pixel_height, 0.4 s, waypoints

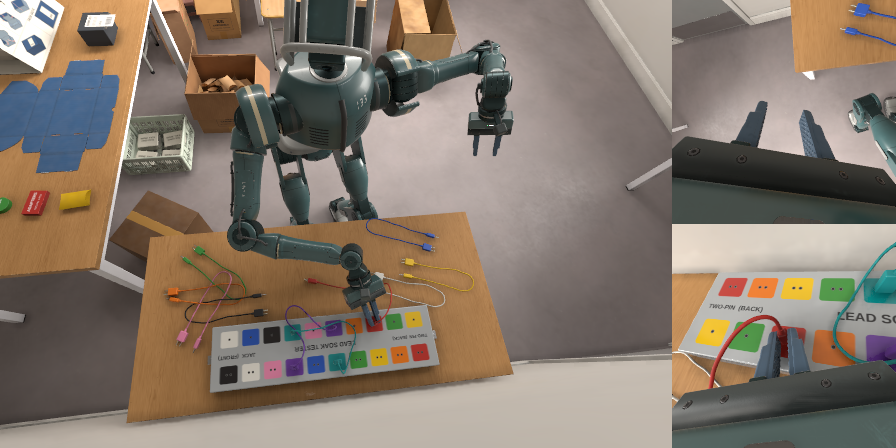R 151 977 132, 35 60 -72, -90 0 -44, 11. L 480 788 599, 25 93 -28, -93 31 20, 42. Base. Camera 1045, 4 91 41, 100 -4 0

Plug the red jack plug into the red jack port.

R372320049503500501489 L484151256500500500500 B500500500
